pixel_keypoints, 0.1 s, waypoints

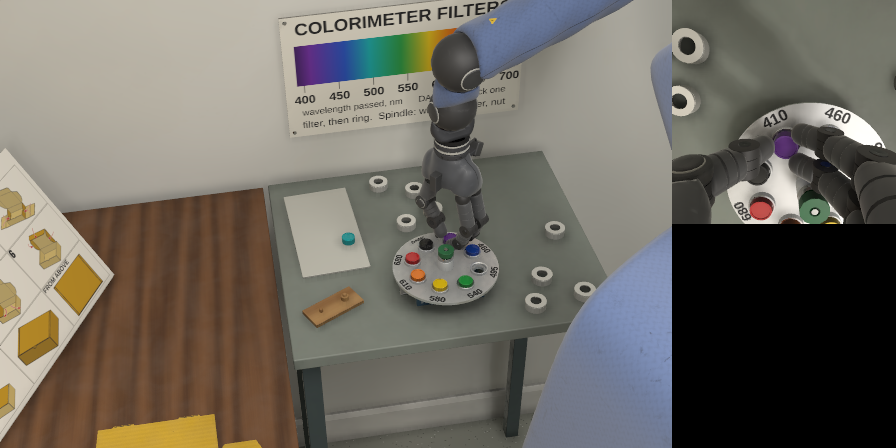R 201 15 1768, 5 77 64, 73 41 -55, 14, tips 0 -20 177, 15 16 178, -15 16 178. Camera 1226, -5 -77 -64

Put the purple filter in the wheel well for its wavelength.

R614431500604504502621519499t500497499i500505500m500505500
